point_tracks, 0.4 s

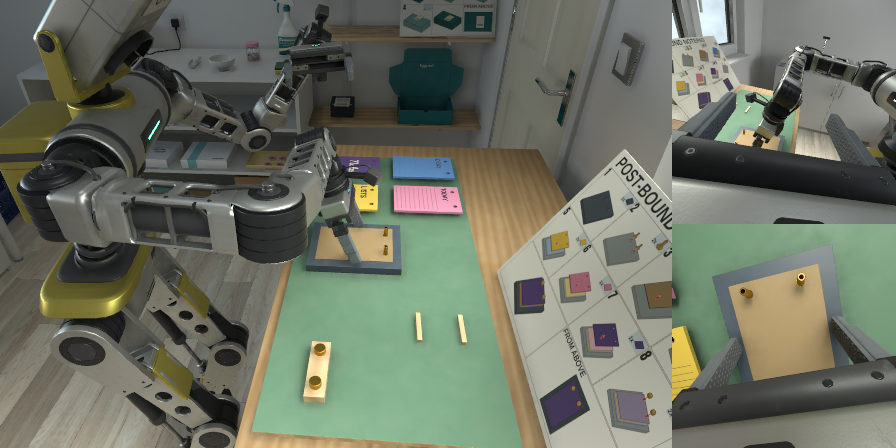R 39 28 949, 36 78 52, -8 58 -81, 110. L -33 -291 953, 7 64 -76, -99 10 0, 110. Base. Camera 615, -2 -81 -58
0: (332.8, 187.5, 0.887)
1: (356.6, 218.2, 1.002)
2: (353.2, 258.2, 0.896)
10: (316.2, 53.3, 1.045)
11: (285.8, 79.3, 0.953)
12: (351.2, 72.6, 0.953)
base: (0.000, 0.000, 0.000)

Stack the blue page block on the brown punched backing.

0: (332.4, 174.2, 0.868)
1: (356.6, 207.1, 0.983)
2: (353.2, 246.6, 0.878)
10: (325.5, 58.1, 1.068)
11: (311.1, 91.5, 0.977)
12: (370.6, 87.9, 1.014)
